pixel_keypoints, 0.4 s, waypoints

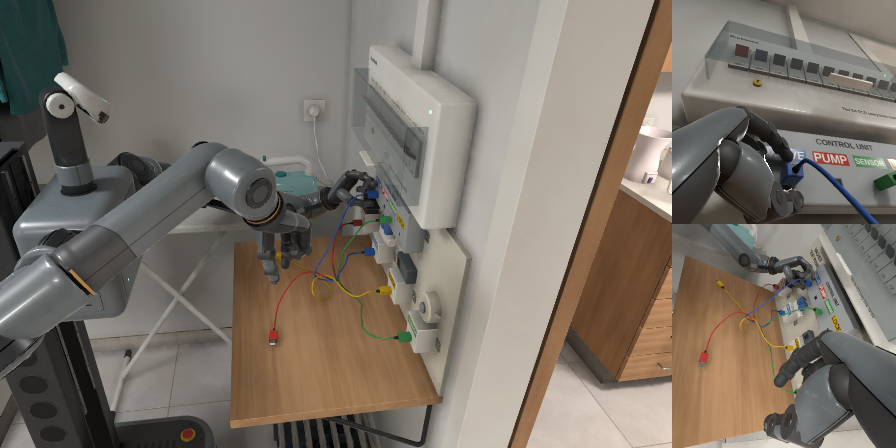R -91 75 826, 1 90 43, 45 -39 80, 17, tips 17 23 124, 26 70 125, 6 44 75, -13 40 66. L 91 -78 1250, 76 36 -54, -25 93 27, 18, tips 16 -23 123, 26 -71 124, 6 -43 70, -13 -42 61. Base. Camera 815, 3 -87 -50

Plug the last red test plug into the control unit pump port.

R447475523444578516458562520t500500500i500500500m500500500r500500500 L495431504527464505532439503t500501500i500501500m500499504r500501505 B500500500
